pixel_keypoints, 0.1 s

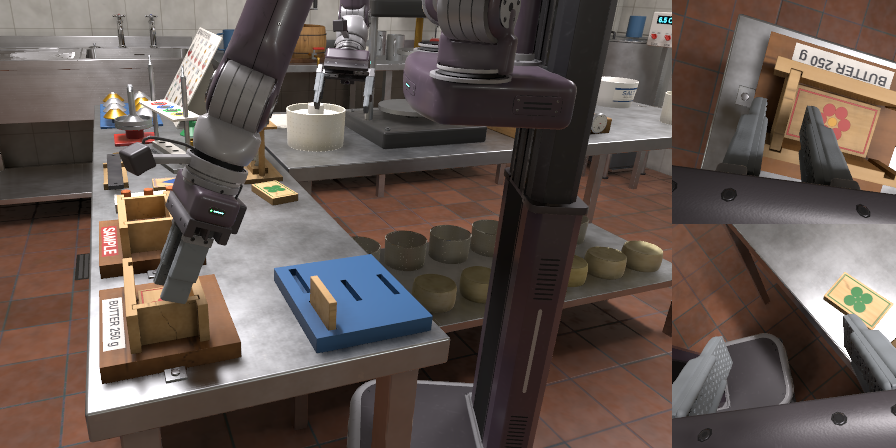R 12 -256 1198, -13 93 -34, -99 -10 11, 94. L -187 68 644, -39 90 18, -45 -36 82, 30. Base. Camera 413, 3 -92 -39

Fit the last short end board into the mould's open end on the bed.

R512249501531322501478316500 L397416523355553501377576513 B500500500
